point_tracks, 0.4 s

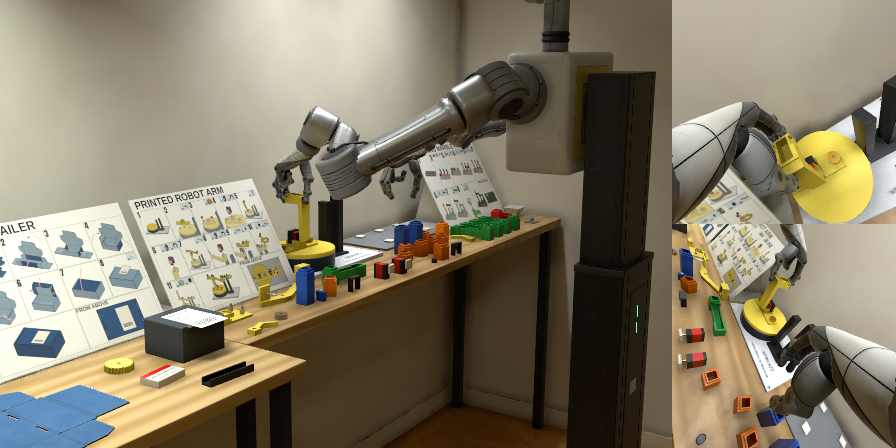R 189 -86 2526, 0 98 20, -100 1 -2, 45, tips 14 20 134, 26 81 136, 6 82 136, -11 44 71. L -110 -71 2397, 5 98 22, 81 9 -58, 52, tips 13 -14 134, 25 -83 136, 7 -83 135, -11 -47 60. Base. Camera 604, 0 -98 -20
0: (401.6, 151.0, 2.502)
1: (412.5, 192.8, 2.526)
2: (389.7, 193.0, 2.525)
3: (0.014, 0.020, 0.134)
4: (0.026, 0.081, 0.136)
5: (0.006, 0.082, 0.136)
6: (-0.011, 0.044, 0.071)
10: (292.0, 152.8, 2.371)
11: (305.1, 197.7, 2.376)
12: (284.2, 195.8, 2.418)
13: (0.013, -0.014, 0.134)
14: (0.025, -0.083, 0.136)
15: (0.007, -0.083, 0.135)
16: (-0.011, -0.047, 0.060)
base: (0.000, 0.000, 0.000)

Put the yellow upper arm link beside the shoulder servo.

0: (401.6, 151.0, 2.502)
1: (412.6, 192.8, 2.526)
2: (389.6, 193.0, 2.525)
3: (0.014, 0.019, 0.134)
5: (0.006, 0.082, 0.135)
10: (292.4, 153.6, 2.372)
11: (306.0, 198.5, 2.376)
12: (284.2, 196.6, 2.420)
14: (0.026, -0.085, 0.135)
15: (0.007, -0.085, 0.135)
